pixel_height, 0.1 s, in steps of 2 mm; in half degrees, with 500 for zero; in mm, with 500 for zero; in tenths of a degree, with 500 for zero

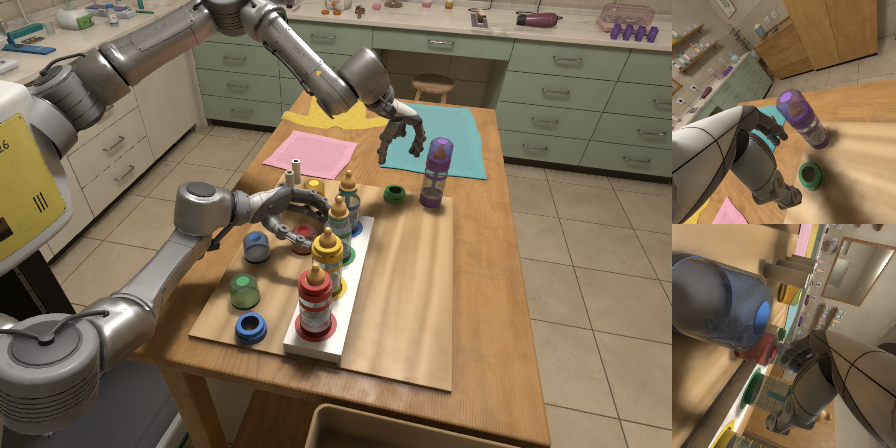R -28 551 637, 88 40 -26, 29 0 96, 78, tips 11 4 133, 25 98 136, 6 98 135, -11 99 132. L 160 499 852, 0 100 0, -85 0 -52, 75, tips 11 -5 134, 25 -96 136, 7 -96 135, -11 -43 71. Base. Camera 1499, 1 64 77, 100 -2 0

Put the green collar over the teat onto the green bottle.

R315230474500500500501t500500500i500500500m500500500r500500500 L397170476500497500499t500500500i500499500m500499500r500500500 B500500500
